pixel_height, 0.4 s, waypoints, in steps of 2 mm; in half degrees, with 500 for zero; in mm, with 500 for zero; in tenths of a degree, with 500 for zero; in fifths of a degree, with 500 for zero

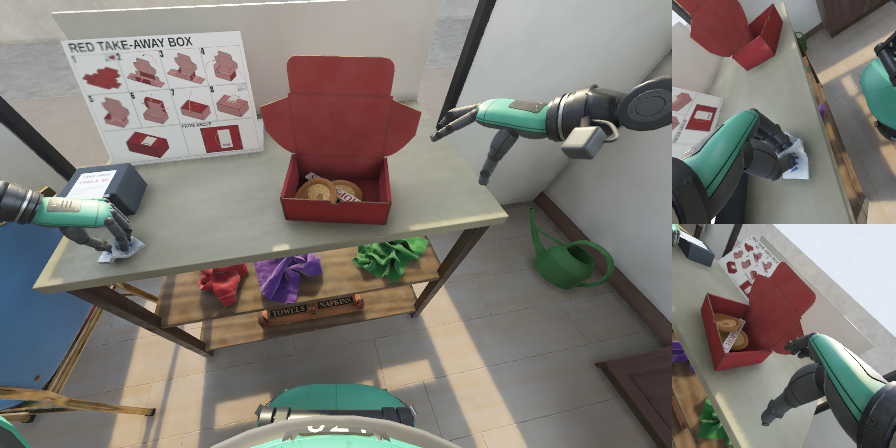R 227 283 377, -20 95 23, -63 -31 71, 96, tips 15 -12 123, 21 105 124, 4 106 125, -13 107 122, -28 105 102. L -460 446 291, 0 100 -1, -90 -1 -44, 3, tips 16 -32 124, 22 -53 126, 4 -48 126, -13 -47 121, -27 -49 109. Base. Head 0 45. Camera 1287, 0 79 62, 100 0 0

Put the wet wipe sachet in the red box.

R460155502t500500500i500500500m500499500r500499500l500500500 L102217458500500500497t501484495i499509496m501506497r501499500l500499500
